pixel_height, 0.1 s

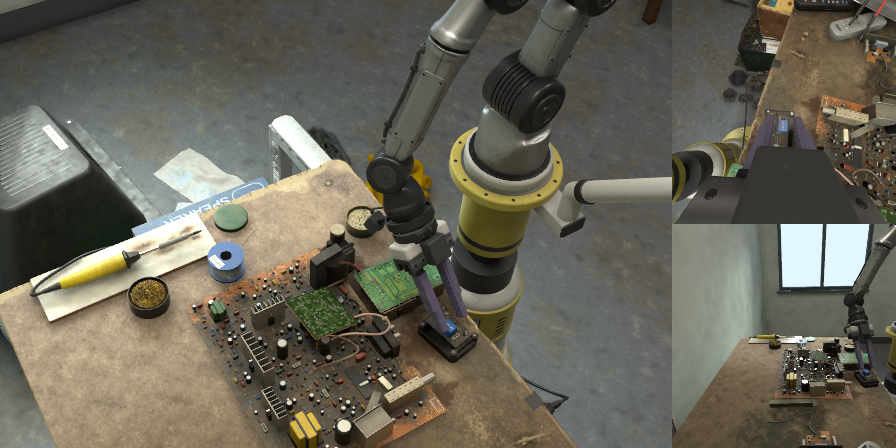R 193 1109 758, 40 80 -45, -75 0 -66, 28. Camera 1177, 2 77 64, 100 -3 0

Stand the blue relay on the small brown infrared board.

R449298103500500500500
